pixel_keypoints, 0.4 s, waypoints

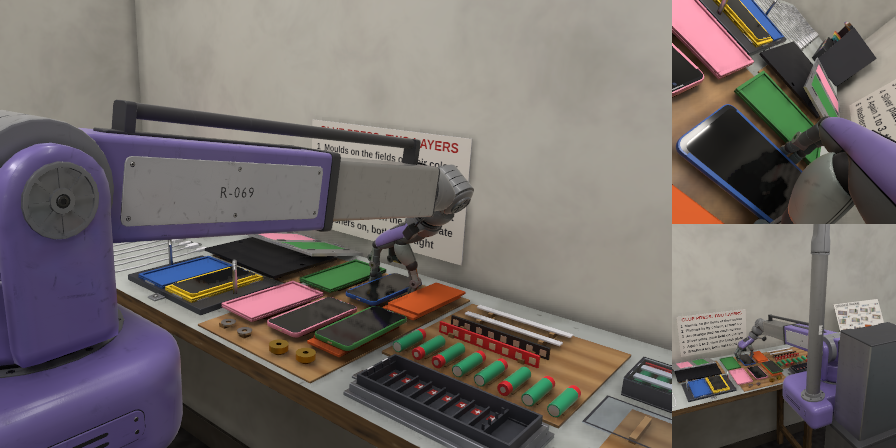R 108 110 1176, 5 93 35, -73 -21 65, 71, tips 15 3 122, 24 90 123, 6 89 123, -8 31 78, -18 32 70. Base. Camera 1237, 2 -96 -27

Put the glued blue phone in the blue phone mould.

R554497500571593505541577495t501531496i499484501m500484498r500499494l502498494 B500500500
